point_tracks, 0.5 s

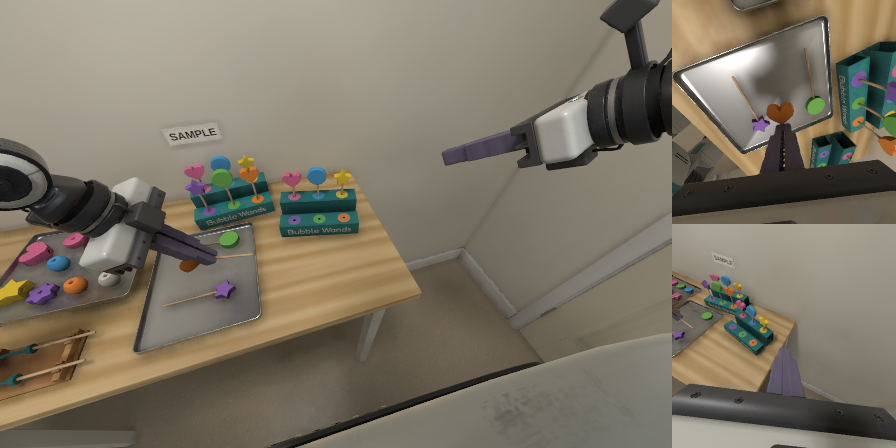R 194 -113 384, -45 -2 89, 81 -44 39, 0. L -248 63 447, 34 44 83, -13 -85 51, 3. Base. Camera 448, 0 -67 -74
0: (541.8, 130.9, 0.277)
1: (448.1, 156.9, 0.380)
2: (455.4, 153.0, 0.388)
10: (142.5, 229.7, 0.347)
11: (207.4, 250.1, 0.453)
12: (205.7, 261.1, 0.441)
base: (0.000, 0.000, 0.000)

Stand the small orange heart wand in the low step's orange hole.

0: (541.7, 131.0, 0.277)
1: (447.9, 157.0, 0.380)
2: (455.4, 153.1, 0.388)
10: (213.7, 215.4, 0.346)
11: (258.9, 221.6, 0.463)
12: (254.7, 230.8, 0.462)
